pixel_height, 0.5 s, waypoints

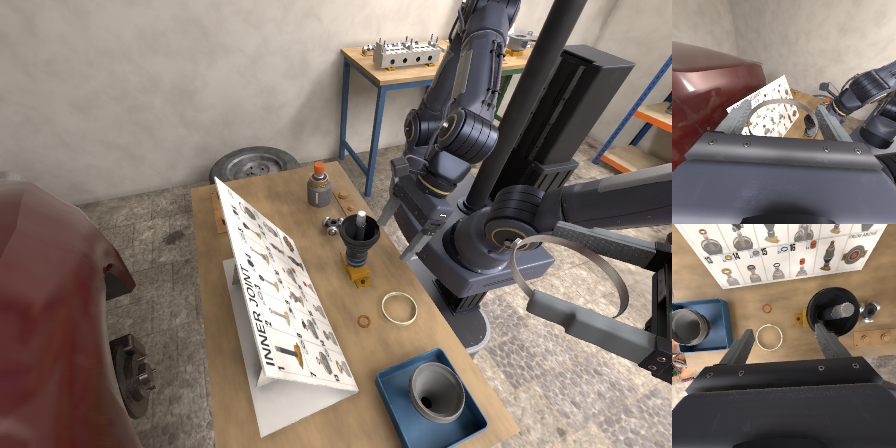R 133 448 412, -38 91 -14, -36 0 93, 88. L 209 217 168, -79 17 59, 60 0 80, 92. Base. Camera 656, 3 71 70, 100 -4 0

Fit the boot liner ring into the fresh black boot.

R404269138514500462455 L555265438500501500488 B500500500
